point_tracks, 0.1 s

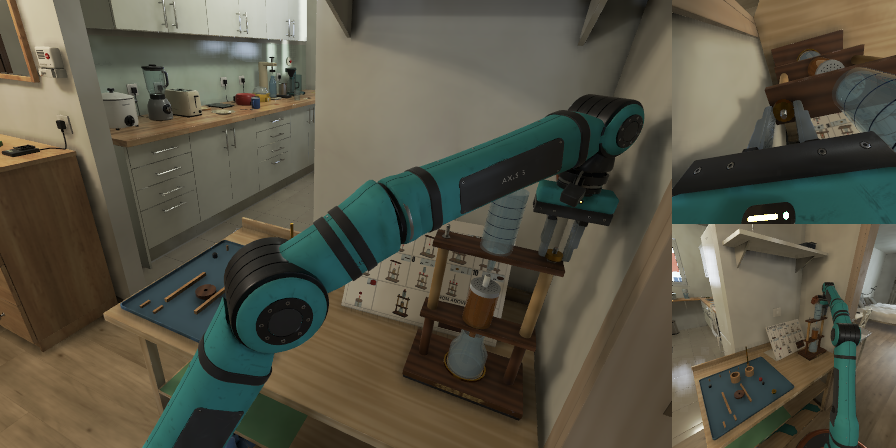R 397 49 650, -4 90 44, -90 -22 37, 27. Base. Camera 676, 4 -90 -44
0: (576.6, 187.6, 0.597)
1: (569.0, 253.4, 0.641)
2: (539.7, 246.8, 0.659)
base: (0.000, 0.000, 0.000)

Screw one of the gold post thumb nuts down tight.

0: (576.7, 187.4, 0.597)
1: (572.6, 254.1, 0.639)
2: (536.4, 245.9, 0.660)
